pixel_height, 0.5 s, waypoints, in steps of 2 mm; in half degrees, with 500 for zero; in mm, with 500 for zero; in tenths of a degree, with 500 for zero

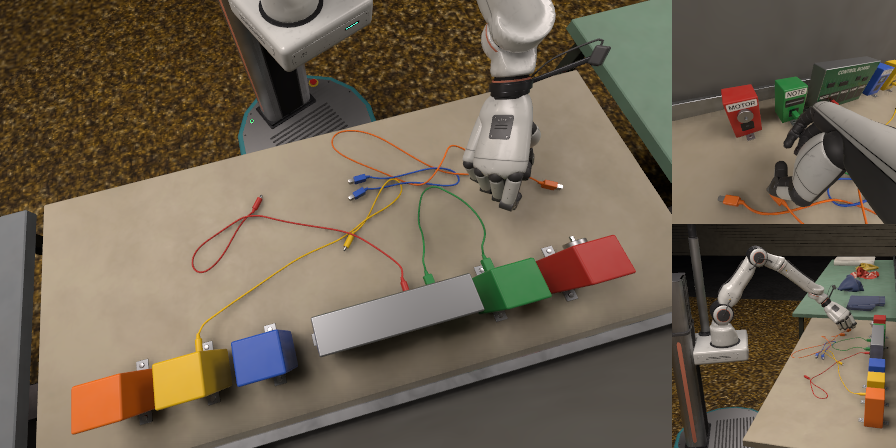R 343 615 282, 47 86 -20, -45 3 -89, 15, tips 24 41 155, 24 92 157, 9 62 106, -14 57 94, -30 56 84. Base. Camera 1510, -4 94 33, 100 4 0

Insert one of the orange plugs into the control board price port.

R539172438497482504501t500500500i500500500m500500500r500500500l500500500 B500500500
